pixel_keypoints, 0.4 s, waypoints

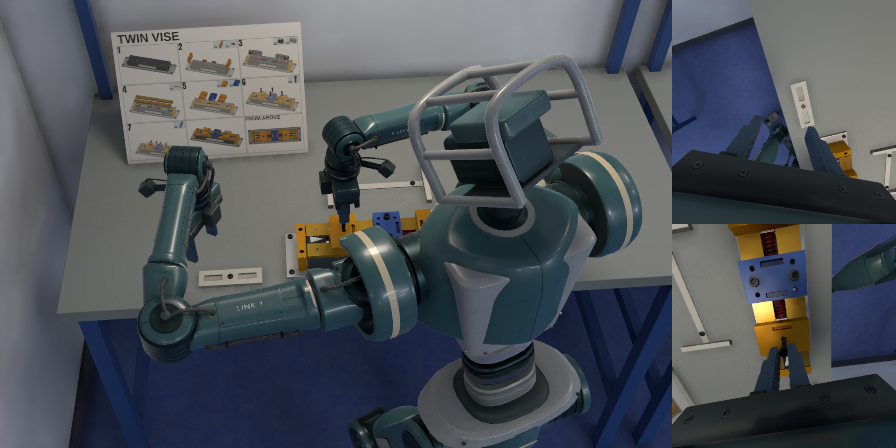R 15 -21 1720, 1 66 75, 15 74 -65, 12. L -252 35 1610, 1 65 76, 42 -69 59, 61. Base. Camera 1409, -1 -66 -75

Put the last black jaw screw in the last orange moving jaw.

R507423505506481502508492506 L357462500 B500500500
